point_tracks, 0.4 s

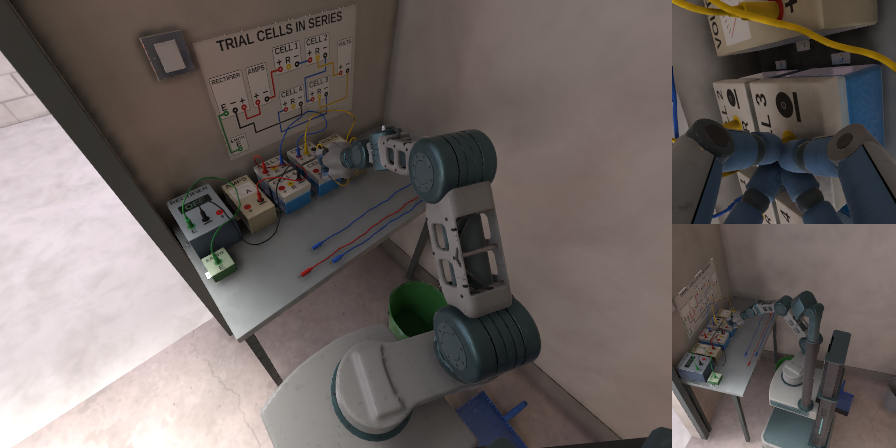R -32 -190 928, -42 -8 90, -43 89 -12, 4, tips 0 -14 156, 7 0 153, 0 9 154, -12 0 156. Base. Head -34 50. Camera 697, 0 -64 -77
0: (341.9, 159.0, 0.820)
1: (326.7, 160.2, 0.930)
2: (323.5, 166.7, 0.927)
3: (0.000, -0.014, 0.156)
4: (0.007, 0.000, 0.153)
5: (0.000, 0.009, 0.154)
6: (-0.012, 0.000, 0.156)
base: (0.000, 0.000, 0.000)
head: (-0.592, 0.873)

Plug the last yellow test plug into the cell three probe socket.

0: (342.2, 161.6, 0.826)
1: (327.1, 163.7, 0.936)
2: (324.4, 169.1, 0.934)
3: (0.000, 0.020, 0.129)
4: (-0.033, 0.000, 0.111)
5: (0.000, -0.033, 0.110)
6: (0.035, 0.000, 0.108)
